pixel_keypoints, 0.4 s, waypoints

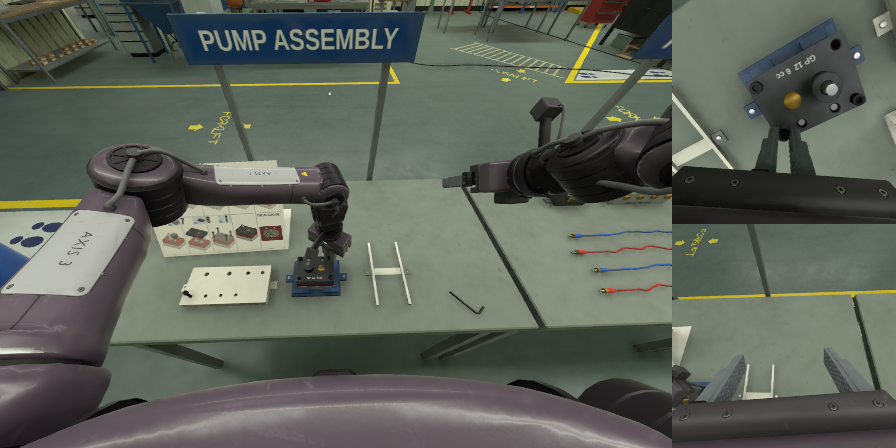R 279 -89 462, -8 -11 99, 99 -9 7, 92. L -17 97 675, 0 62 78, -85 -41 32, 12. Base. Camera 673, 0 -62 -78

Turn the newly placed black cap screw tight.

R687425500608437500659431500 L492511500493542501494551498 B500500500
